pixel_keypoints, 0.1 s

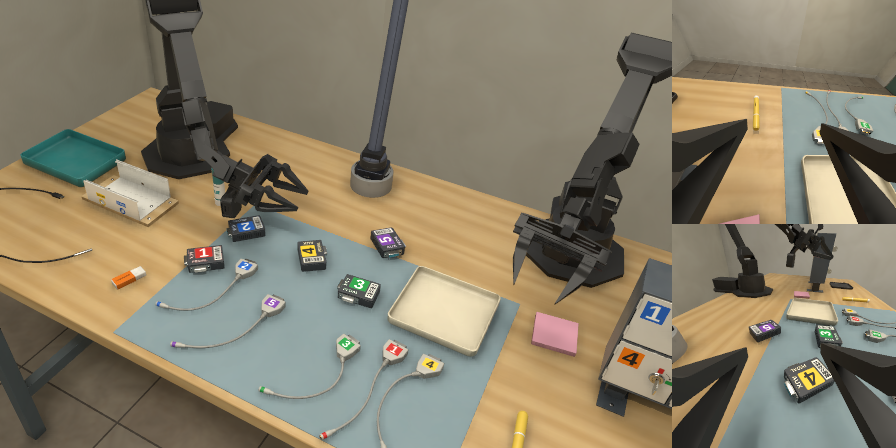R -78 -49 1208, 89 46 1, -26 51 -82, 66. L 317 101 954, -52 81 -28, -84 -42 35, 66. Camera 828, 4 -78 -62

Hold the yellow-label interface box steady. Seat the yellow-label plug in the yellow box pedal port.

R407426491466452499456481497 L718509488661587498713623498
